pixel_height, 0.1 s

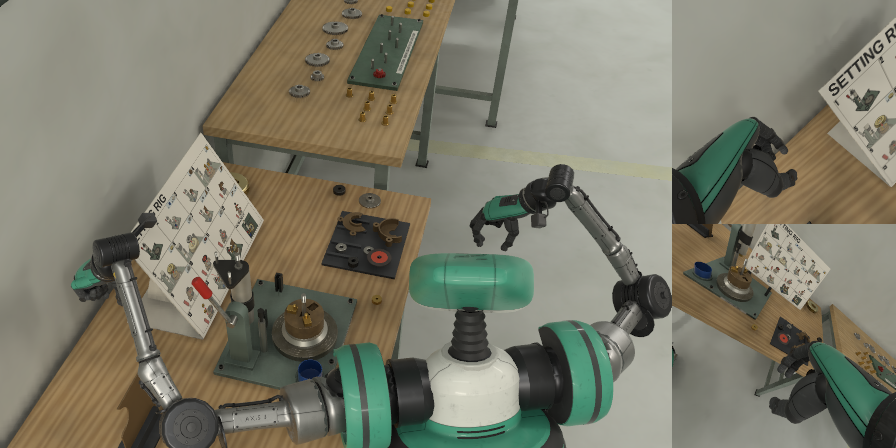R 360 1122 1176, 0 100 1, -93 0 38, 38, tips 15 21 125, 24 73 125, 6 73 126, -10 40 66, -22 39 59. L -440 1091 980, 11 99 4, 88 -8 -47, 14, tips 15 -26 124, 15 -67 125, 6 -43 74, -10 -41 66, -21 -39 60. Base. Camera 1321, 1 67 74, 100 -1 0

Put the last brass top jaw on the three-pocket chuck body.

R492242199500500500500t500500500i500500500m500500500r500499499l500499499 L107296207496493491499t500501500i500500500m500500500r500500499l500500500 B500500500
